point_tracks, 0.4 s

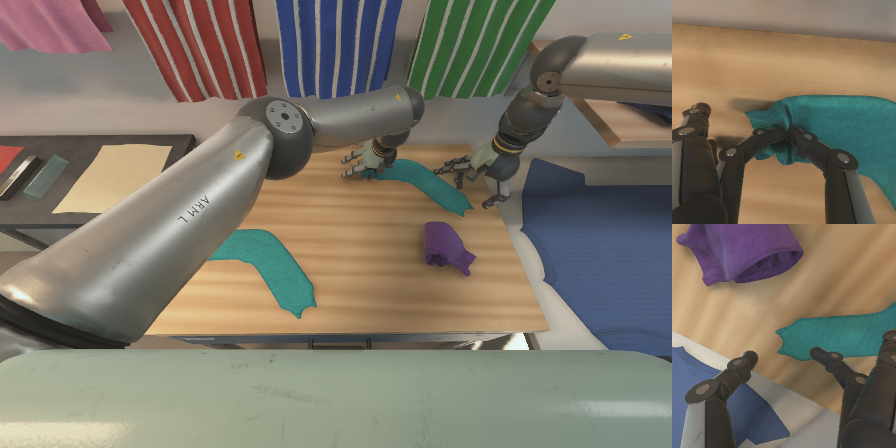R 347 -77 641, 1 54 84, -63 -65 42, 60, tips 0 -40 145, 23 103 129, 0 38 147, -23 102 129. L 111 -172 786, -5 15 99, 100 -1 5, 0, tips 0 12 143, 23 -86 141, 0 -5 142, -23 -87 141. Base. Head 0 57. Camera 1390, 0 -54 -84
0: (497.8, 156.4, 0.540)
1: (486.5, 202.2, 0.624)
2: (459.2, 183.2, 0.658)
3: (0.000, -0.040, 0.145)
4: (0.023, 0.103, 0.129)
5: (0.000, 0.038, 0.147)
6: (-0.023, 0.102, 0.129)
10: (379.6, 150.8, 0.667)
11: (374.1, 167.4, 0.786)
12: (367.7, 167.4, 0.785)
13: (0.000, 0.012, 0.143)
14: (0.023, -0.086, 0.141)
15: (0.000, -0.005, 0.142)
16: (-0.023, -0.087, 0.141)
base: (0.000, 0.000, 0.000)
head: (0.001, 1.002)

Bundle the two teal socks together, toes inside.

0: (497.7, 156.4, 0.540)
1: (486.5, 202.3, 0.624)
2: (459.0, 183.1, 0.659)
10: (381.7, 151.4, 0.669)
11: (374.4, 167.9, 0.788)
12: (368.1, 167.8, 0.786)
13: (0.000, -0.007, 0.134)
14: (0.023, -0.080, 0.144)
15: (0.000, 0.016, 0.131)
16: (-0.023, -0.086, 0.142)
head: (0.001, 1.000)
